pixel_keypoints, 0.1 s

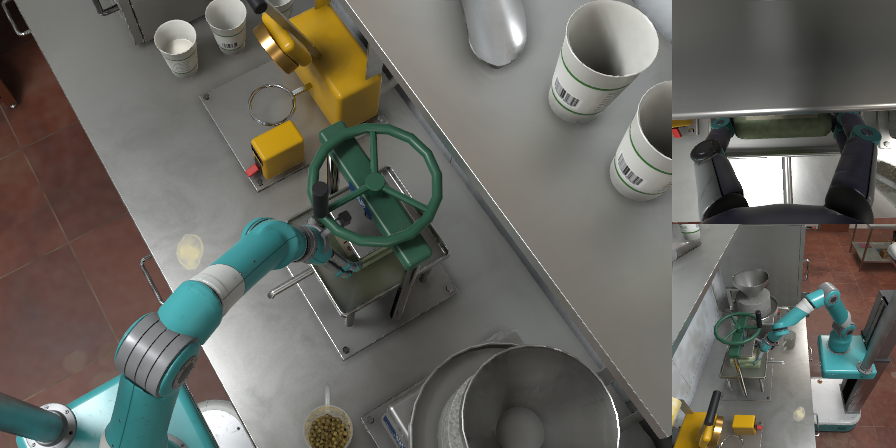R 5 39 1336, 47 4 88, 51 80 -31, 91, tips 0 -55 122, 10 50 124, -10 50 123. Camera 1476, 1 -37 -93

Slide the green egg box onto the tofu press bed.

R468529501488499499516563502t500502500i500498500m500498500
